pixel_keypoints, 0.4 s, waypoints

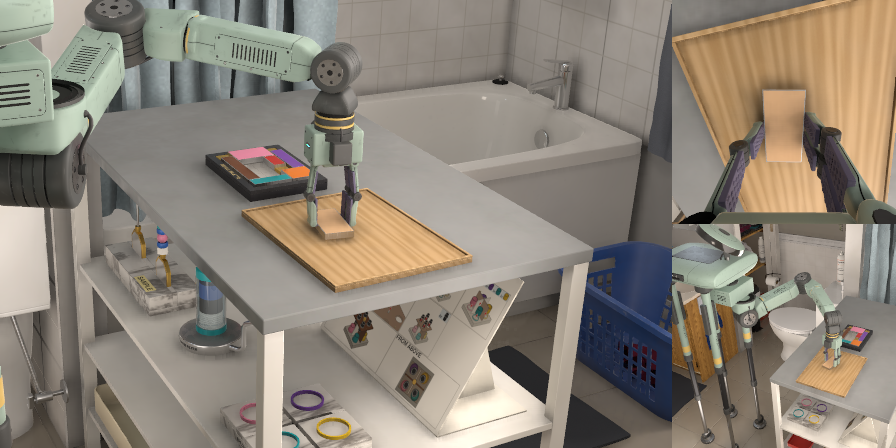R -9 -18 1837, -4 92 39, 95 -9 31, 49. Base. Camera 745, 4 -92 -39

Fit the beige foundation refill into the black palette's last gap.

R485344510465450510501445510
